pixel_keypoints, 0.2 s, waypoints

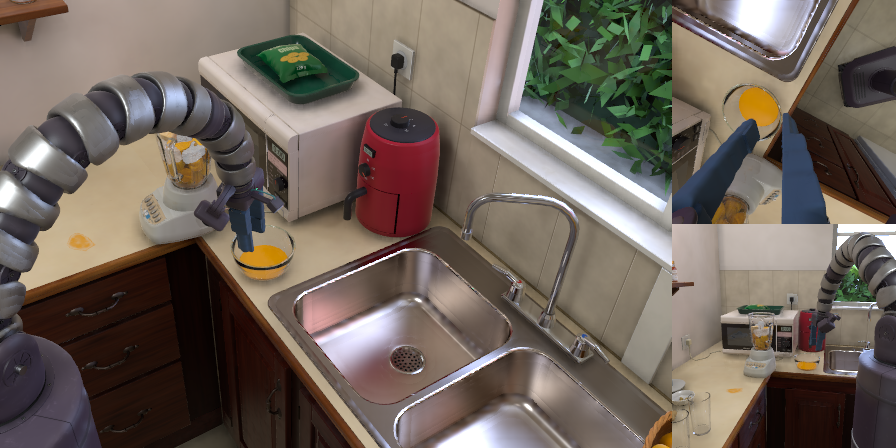R -201 46 1624, 0 68 74, -35 69 -63, 43. Camera 2133, 4 -77 -63

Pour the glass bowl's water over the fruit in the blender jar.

R405477509416515509406545510
